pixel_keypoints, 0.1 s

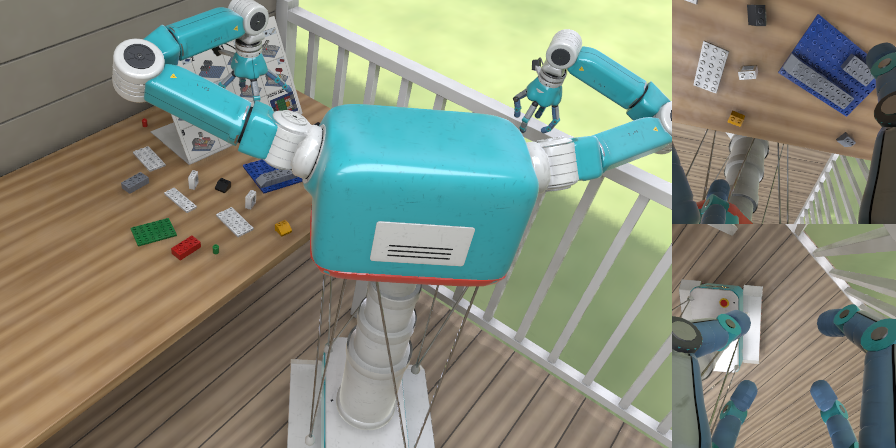R 488 -257 1605, -11 63 77, 76 55 -34, 62, tips 0 -38 123, 38 0 123, 0 37 123, -38 0 123. L -206 -300 1544, -7 72 69, -35 -67 66, 126, tips 0 72 123, 96 0 108, 0 -72 123, -96 0 108. Base. Camera 1134, 10 -72 -68

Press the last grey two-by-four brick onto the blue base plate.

R710288500680334499706357501t500500500i500500500m500500500r500500500 L393261506388305501404348511t500488500i500500500m500512500r500500500 B500500500
